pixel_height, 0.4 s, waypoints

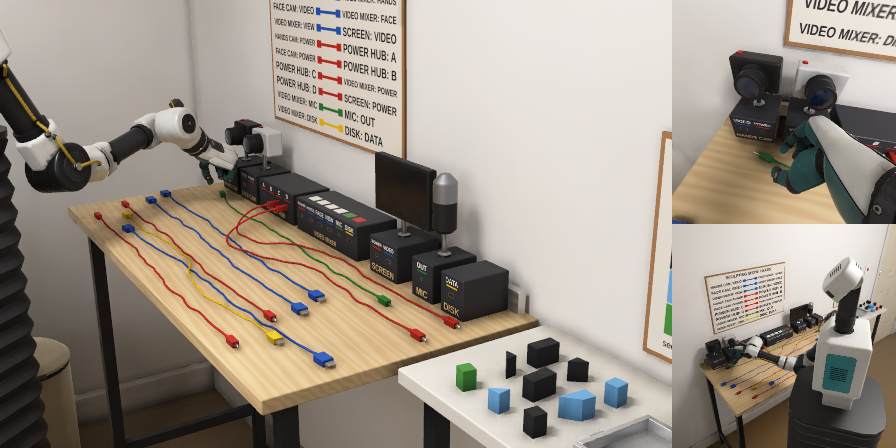R -296 544 2050, -16 87 47, 94 -1 34, 12, tips 15 28 124, 15 66 125, 7 43 74, -10 41 66, -21 40 59. Base. Camera 600, -1 31 95, 100 3 0

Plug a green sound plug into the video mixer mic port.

R221190015501524497501t499500500i500500500m500500500r500500500l500500500 B500500500
